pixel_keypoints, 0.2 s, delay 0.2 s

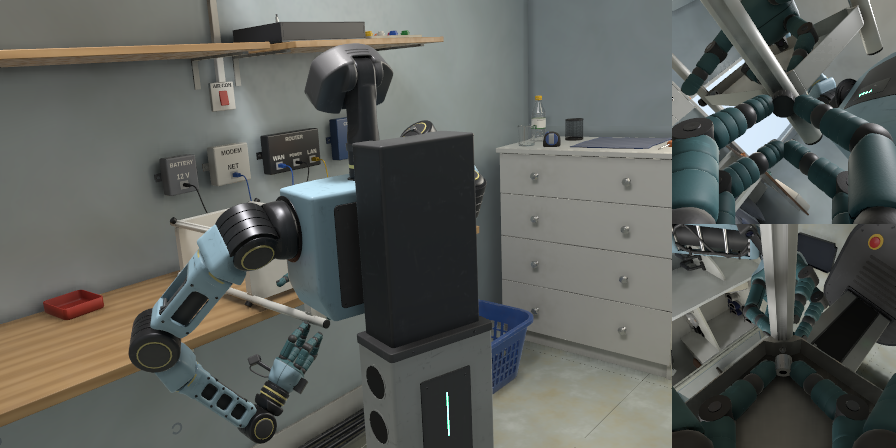R -56 181 1433, -14 85 -52, 59 49 65, 112, tips 19 -92 115, 19 92 115, -19 11 132, -19 -13 133. L -55 241 1394, 51 -81 29, -10 -39 -91, 12, tips 19 13 131, 19 -14 131, -19 -6 127, -19 6 127. Base. Camera 1346, -8 -97 -23

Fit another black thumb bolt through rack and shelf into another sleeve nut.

R482551499455602499491637498t500500500i500499501m500488496r500512495 L448732500474659504475662497t500488495i500519492m500509496r500491496
